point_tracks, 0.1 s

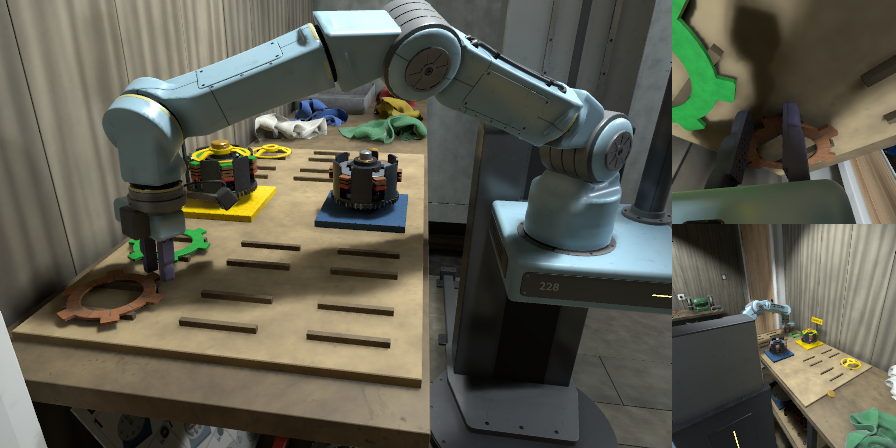R -226 61 628, -4 93 36, 77 26 -58, 28. Base. Camera 343, 0 -91 -41
0: (155.0, 181.4, 0.585)
1: (153.3, 263.6, 0.642)
2: (174.0, 275.2, 0.614)
base: (0.000, 0.000, 0.000)

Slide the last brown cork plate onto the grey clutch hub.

0: (155.0, 181.6, 0.585)
1: (159.1, 267.0, 0.634)
2: (167.8, 271.9, 0.622)
